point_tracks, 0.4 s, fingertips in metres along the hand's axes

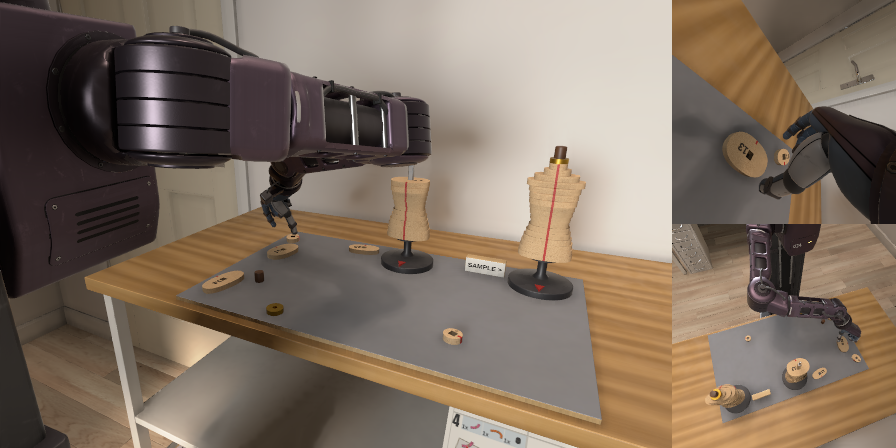R -118 4 918, 25 82 52, -72 -21 67, 39, tips 13 4 105, 13 75 106, 5 36 62, -9 34 55, -18 33 50. Base. Camera 360, -1 -95 -31
0: (263.7, 177.9, 0.855)
1: (290.5, 227.9, 0.898)
2: (273.7, 222.3, 0.937)
3 thumb: (0.013, 0.004, 0.105)
4 index: (0.013, 0.075, 0.106)
5 middle: (0.005, 0.036, 0.062)
6 ring: (-0.009, 0.034, 0.055)
7 little: (-0.018, 0.033, 0.050)
base: (0.000, 0.000, 0.000)

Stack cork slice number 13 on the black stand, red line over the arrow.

0: (263.2, 184.9, 0.859)
1: (289.8, 234.4, 0.902)
2: (273.2, 228.5, 0.941)
3 thumb: (0.012, 0.003, 0.104)
